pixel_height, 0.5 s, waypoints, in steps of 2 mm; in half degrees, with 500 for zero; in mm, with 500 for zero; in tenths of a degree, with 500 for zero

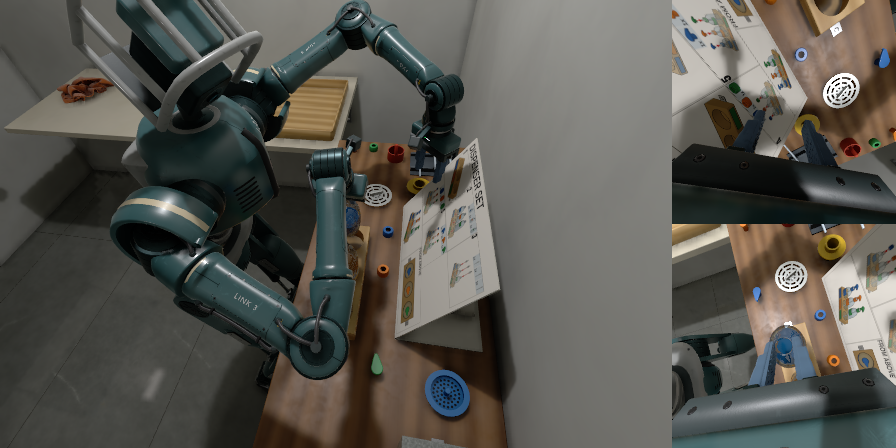R -7 572 574, 11 87 48, 97 1 -24, 23. L 200 572 657, 0 100 1, -55 -1 83, 52. Base. Camera 1624, -4 76 65, 100 5 0

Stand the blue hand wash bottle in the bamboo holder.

R348204514500500500497 L427170526500501500500 B500500500
